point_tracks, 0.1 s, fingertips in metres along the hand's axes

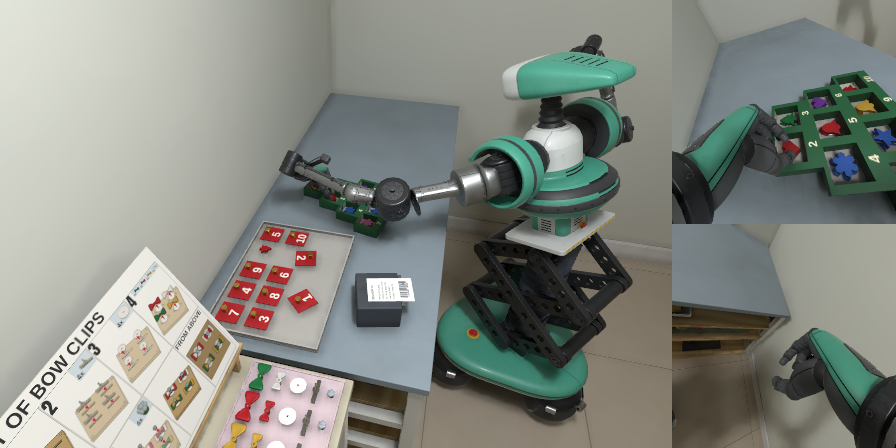R 769 -484 1663, 1 76 64, -59 -52 62, 10, tips 15 29 124, 15 65 126, 6 44 74, -10 40 66, -22 39 59. L -17 -102 1503, 42 75 52, -22 63 -74, 6, tips 15 -32 124, 15 -63 125, 7 -44 68, -10 -42 60, -21 -40 54. Base. Camera 928, 0 -77 -64
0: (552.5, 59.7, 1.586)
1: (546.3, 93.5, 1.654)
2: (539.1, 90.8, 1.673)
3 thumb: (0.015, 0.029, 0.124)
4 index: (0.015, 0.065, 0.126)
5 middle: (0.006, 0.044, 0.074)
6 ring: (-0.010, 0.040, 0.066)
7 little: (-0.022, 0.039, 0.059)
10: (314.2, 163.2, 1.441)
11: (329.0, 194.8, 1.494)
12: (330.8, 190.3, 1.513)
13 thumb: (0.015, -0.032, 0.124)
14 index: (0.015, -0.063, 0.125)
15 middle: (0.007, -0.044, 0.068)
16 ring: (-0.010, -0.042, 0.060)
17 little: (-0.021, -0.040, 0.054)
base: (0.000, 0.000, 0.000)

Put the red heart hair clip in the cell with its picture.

0: (552.5, 59.8, 1.586)
1: (546.3, 93.5, 1.654)
2: (539.0, 90.7, 1.673)
7 little: (-0.021, 0.040, 0.059)
10: (314.2, 164.1, 1.444)
11: (329.2, 195.1, 1.498)
12: (330.6, 191.6, 1.513)
13 thumb: (0.015, -0.037, 0.123)
14 index: (0.016, -0.059, 0.124)
16 ring: (-0.011, -0.042, 0.061)
